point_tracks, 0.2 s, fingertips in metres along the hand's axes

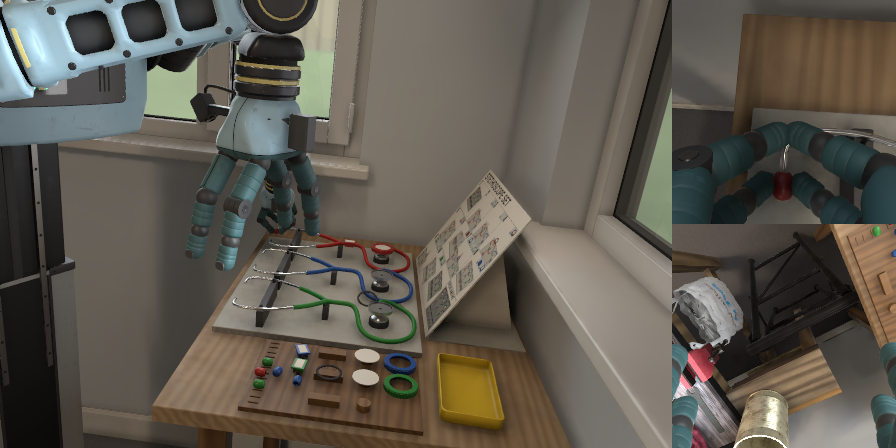R -76 9 552, -9 95 31, 54 -21 81, 112, tips 19 -66 131, 19 66 131, -19 66 131, -19 -66 131. L -153 2 1462, -6 69 72, 99 10 -1, 0, tips 19 8 128, 19 -4 127, -19 -12 130, -19 12 129. Base. Camera 522, 9 -95 -31
0: (264.7, 109.7, 0.514)
1: (209.6, 249.0, 0.498)
2: (297.7, 218.5, 0.605)
3 thumb: (0.019, -0.066, 0.131)
4 index: (0.019, 0.066, 0.131)
5 middle: (-0.019, 0.066, 0.131)
6 ring: (-0.019, -0.066, 0.131)
10: (276.1, 189.9, 1.376)
11: (280.5, 224.0, 1.462)
12: (272.9, 223.2, 1.462)
13 thumb: (0.019, 0.008, 0.128)
14 index: (0.019, -0.004, 0.127)
15 middle: (-0.019, -0.012, 0.130)
16 ring: (-0.019, 0.012, 0.129)
base: (0.000, 0.000, 0.000)

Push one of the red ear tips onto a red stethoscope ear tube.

0: (264.9, 109.7, 0.514)
1: (209.9, 249.0, 0.498)
2: (298.0, 218.5, 0.605)
10: (276.6, 189.8, 1.378)
11: (281.0, 223.8, 1.464)
12: (273.4, 223.0, 1.464)
13 thumb: (0.019, 0.001, 0.125)
14 index: (0.019, 0.007, 0.121)
15 middle: (-0.019, 0.010, 0.120)
16 ring: (-0.019, -0.007, 0.120)
base: (0.000, 0.000, 0.001)
